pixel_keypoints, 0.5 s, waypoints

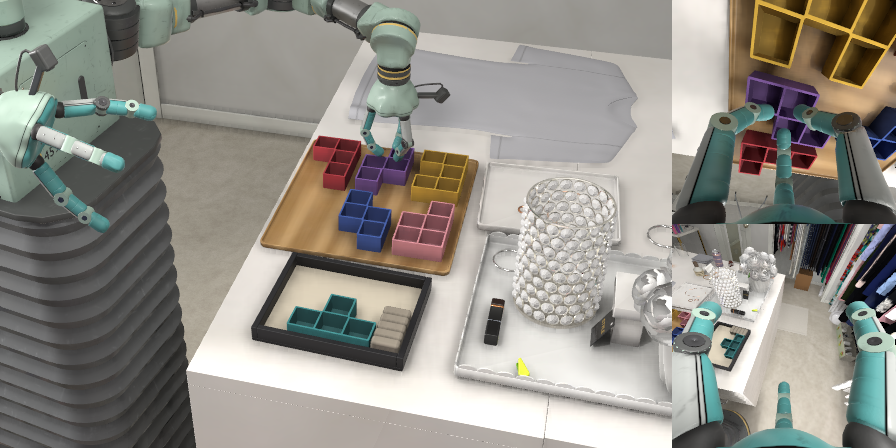R -248 -66 1131, 91 38 13, -26 81 -53, 142, tips 0 -82 147, 71 41 147, -71 41 147. L 105 -142 1869, 0 80 59, 50 51 -70, 27, tips 0 21 146, 19 -11 146, -19 -11 146. Base. Camera 1059, -1 -80 -59

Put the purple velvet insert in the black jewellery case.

R184350500309333500256497500 L555322508559411510548398506t500494500i496502500m504502500 B500500500
